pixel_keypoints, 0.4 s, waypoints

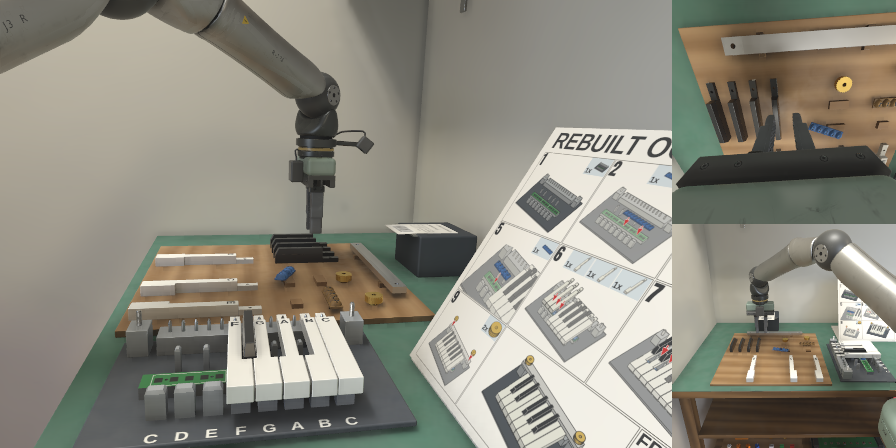R -39 1 859, -4 98 20, 23 20 -95, 24. Base. Camera 262, 4 -98 -21

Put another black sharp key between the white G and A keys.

R481417524477510524480518525 B499500500
